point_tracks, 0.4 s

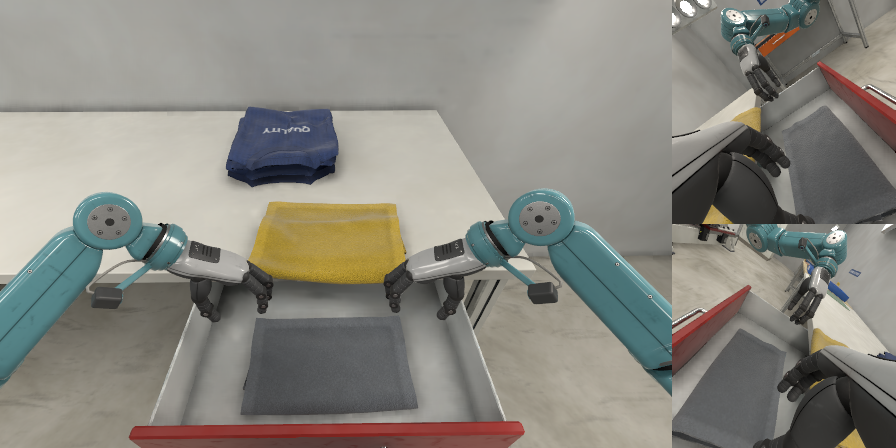R 134 134 514, -8 80 60, -97 -19 12, 58, tips 15 10 124, 21 83 125, 4 83 125. L -156 136 511, 9 80 60, -97 21 -14, 57, tips 15 -11 124, 21 -83 125, 4 -83 125. Base. Head 0 41. Camera 1259, 0 -75 -66
0: (438.7, 250.8, 0.442)
1: (442.8, 312.2, 0.509)
2: (394.2, 301.4, 0.519)
3: (0.015, 0.010, 0.124)
4: (0.021, 0.083, 0.125)
5: (0.004, 0.083, 0.125)
10: (213.2, 252.8, 0.438)
11: (212.0, 314.4, 0.505)
12: (261.1, 302.6, 0.516)
13: (0.015, -0.011, 0.124)
14: (0.021, -0.083, 0.125)
15: (0.004, -0.083, 0.125)
base: (0.000, 0.000, 0.000)
head: (0.001, 0.720)

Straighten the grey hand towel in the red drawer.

0: (435.6, 280.6, 0.453)
1: (440.6, 338.0, 0.518)
2: (392.6, 327.4, 0.527)
10: (217.3, 282.2, 0.450)
11: (215.5, 340.1, 0.515)
12: (263.8, 328.3, 0.525)
head: (0.001, 0.723)
